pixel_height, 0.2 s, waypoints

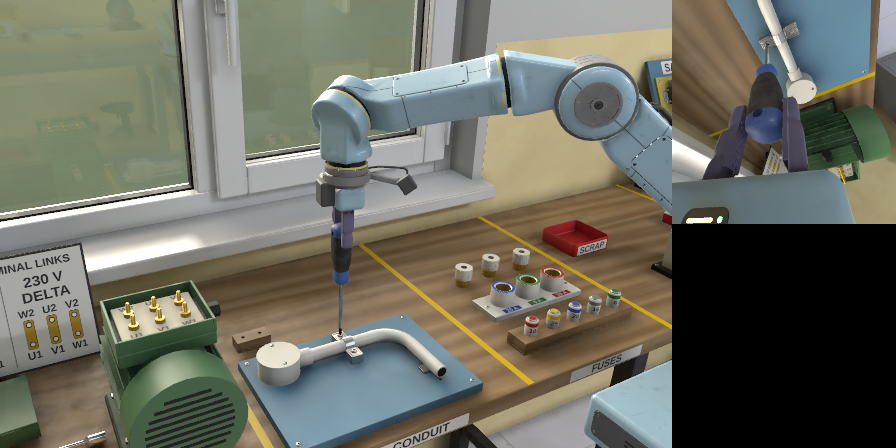R 19 430 871, 1 100 -8, 29 -8 -95, 32. Base. Camera 651, 0 42 91, 100 -1 0

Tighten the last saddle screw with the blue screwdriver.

R341239219500553499468 B500500500
